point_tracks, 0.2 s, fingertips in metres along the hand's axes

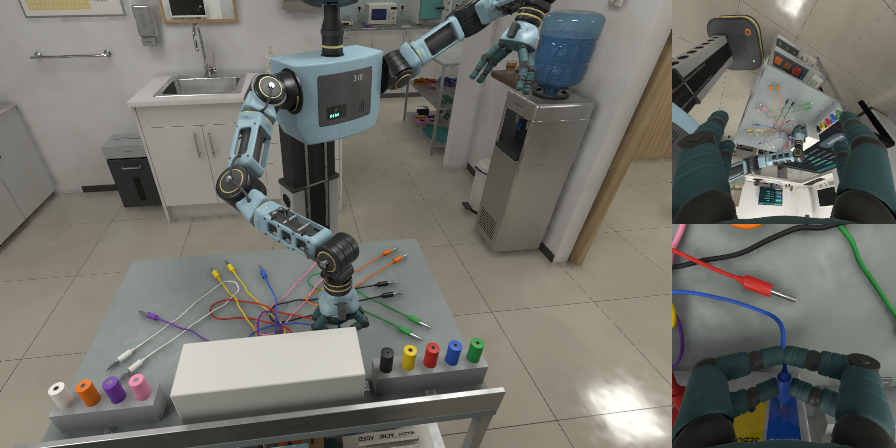R 7 247 853, 2 86 51, 99 -10 12, 0, tips 19 -4 106, 19 5 106, -19 11 107, -19 -11 107. L 411 -357 941, -33 88 33, 57 47 -67, 112, tips 19 66 131, 19 -66 131, -19 -66 131, -19 66 131. Base. Camera 734, -1 -82 -57
0: (337.2, 291.5, 0.791)
1: (333.9, 332.4, 0.852)
2: (342.6, 331.3, 0.854)
3 thumb: (0.019, -0.004, 0.106)
4 index: (0.019, 0.005, 0.106)
5 middle: (-0.019, 0.011, 0.107)
6 ring: (-0.019, -0.011, 0.107)
10: (522.3, 30.0, 0.901)
11: (522.7, 86.3, 0.897)
12: (477.0, 75.3, 0.986)
13 thumb: (0.019, 0.066, 0.131)
14 index: (0.019, -0.066, 0.131)
15 middle: (-0.019, -0.066, 0.131)
16 ring: (-0.019, 0.066, 0.131)
base: (0.000, 0.000, 0.000)

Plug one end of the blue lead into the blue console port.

0: (337.2, 292.2, 0.789)
1: (334.0, 333.2, 0.850)
2: (342.7, 332.0, 0.852)
3 thumb: (0.019, 0.009, 0.094)
4 index: (0.019, -0.015, 0.084)
5 middle: (-0.019, -0.012, 0.083)
6 ring: (-0.019, 0.011, 0.084)
10: (522.3, 30.0, 0.901)
11: (522.6, 86.3, 0.897)
12: (477.0, 75.2, 0.986)
